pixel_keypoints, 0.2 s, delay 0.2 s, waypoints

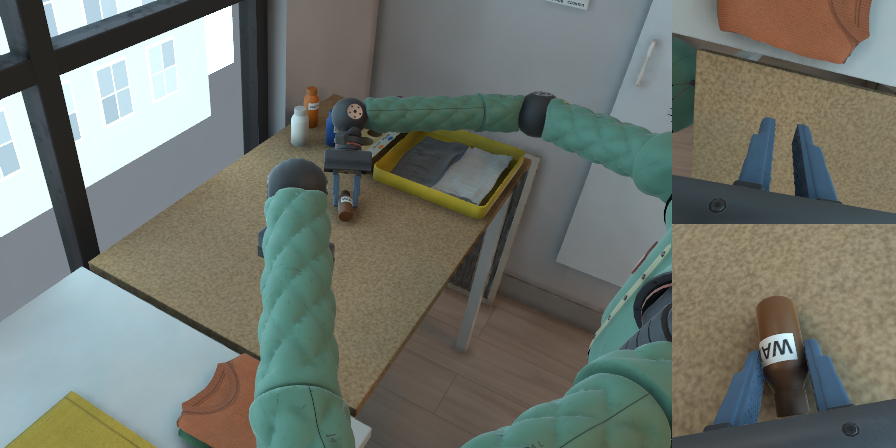R 23 -52 1463, -5 99 -12, -100 -5 -3, 34. L -66 115 997, -6 78 62, -85 -36 38, 16. Base. Camera 1661, 6 -78 -62

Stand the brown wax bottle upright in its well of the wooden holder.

R511390499519466499499464499 L461519500449598500468612500 B499500500
